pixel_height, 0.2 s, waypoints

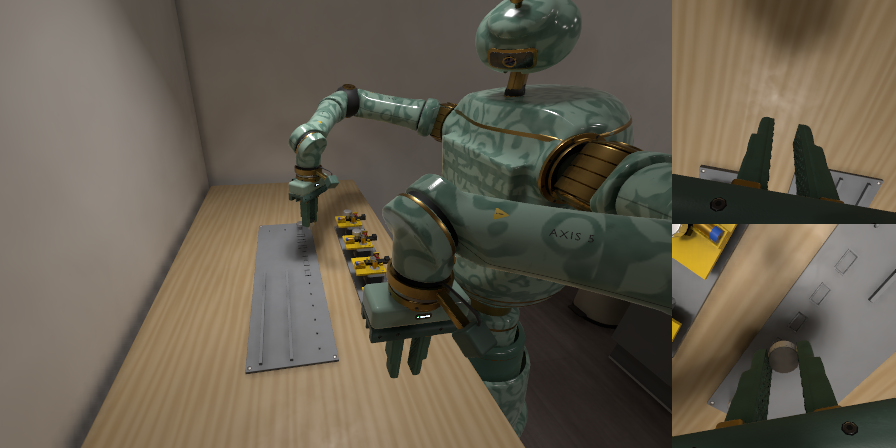R -66 390 763, 0 100 0, -51 0 -86, 23. L 93 348 275, 0 100 1, -99 0 -17, 18. Base. Camera 495, 1 47 88, 100 -1 0

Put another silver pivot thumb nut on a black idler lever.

R322229105499458499490 L403363147 B500500500
